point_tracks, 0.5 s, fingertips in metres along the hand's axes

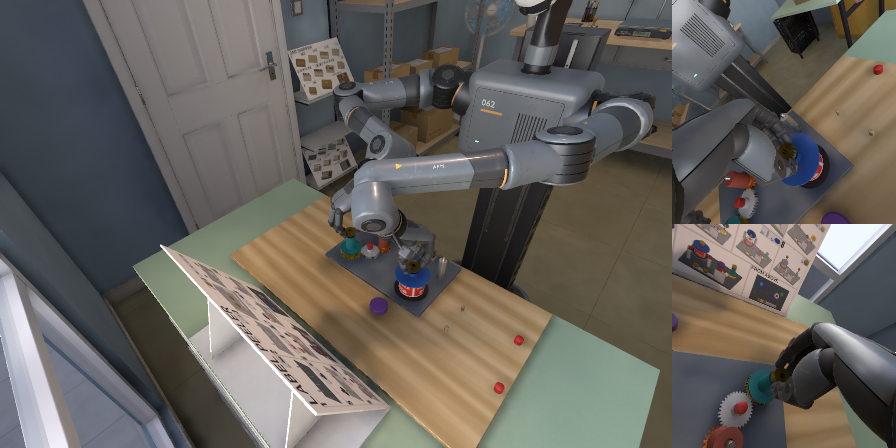R 37 13 855, 7 77 64, -95 25 -19, 19, tips 17 29 123, 25 64 125, 6 63 124, -14 43 56. L 173 91 742, 6 77 63, -84 38 -39, 22, tips 17 -28 123, 25 -67 124, 6 -65 125, -14 -42 56. Base. Camera 662, -6 -77 -64
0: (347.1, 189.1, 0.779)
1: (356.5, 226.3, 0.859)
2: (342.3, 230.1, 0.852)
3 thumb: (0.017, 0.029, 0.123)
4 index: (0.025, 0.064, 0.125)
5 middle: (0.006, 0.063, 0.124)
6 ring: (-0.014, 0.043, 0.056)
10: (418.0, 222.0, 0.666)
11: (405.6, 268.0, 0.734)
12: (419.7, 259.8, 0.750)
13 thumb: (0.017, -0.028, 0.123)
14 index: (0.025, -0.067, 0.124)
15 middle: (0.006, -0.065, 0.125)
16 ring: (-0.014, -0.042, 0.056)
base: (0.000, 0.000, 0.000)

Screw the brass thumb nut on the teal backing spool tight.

0: (347.6, 189.8, 0.776)
1: (357.8, 226.6, 0.857)
2: (341.3, 230.5, 0.850)
3 thumb: (0.017, 0.026, 0.123)
4 index: (0.025, 0.068, 0.125)
5 middle: (0.006, 0.067, 0.124)
6 ring: (-0.013, 0.042, 0.056)
10: (418.4, 221.8, 0.666)
11: (414.8, 272.4, 0.722)
12: (412.1, 255.8, 0.761)
13 thumb: (0.017, -0.024, 0.123)
14 index: (0.025, -0.070, 0.124)
15 middle: (0.006, -0.070, 0.125)
16 ring: (-0.014, -0.041, 0.060)
